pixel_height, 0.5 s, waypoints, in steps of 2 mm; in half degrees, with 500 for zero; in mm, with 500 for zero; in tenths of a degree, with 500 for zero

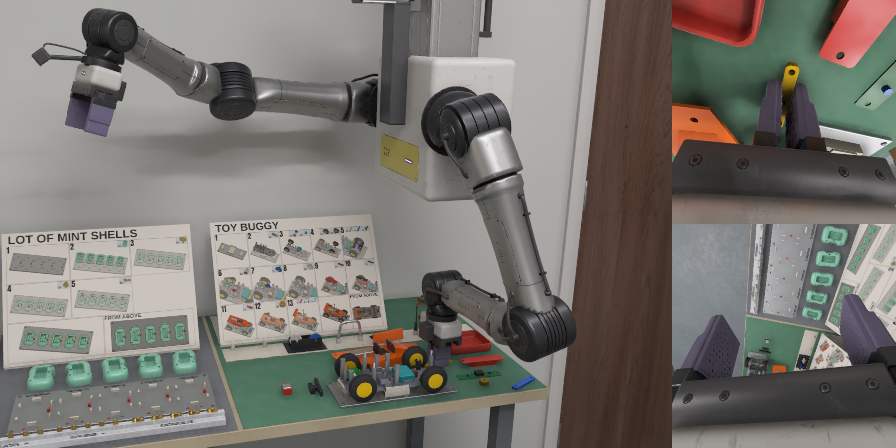R -445 163 1299, -24 95 -19, -61 0 80, 94. L 246 702 1497, 0 100 0, 42 0 -91, 9. Base. Camera 1496, 1 25 97, 100 -2 0

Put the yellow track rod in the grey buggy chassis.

L438342418500493500491
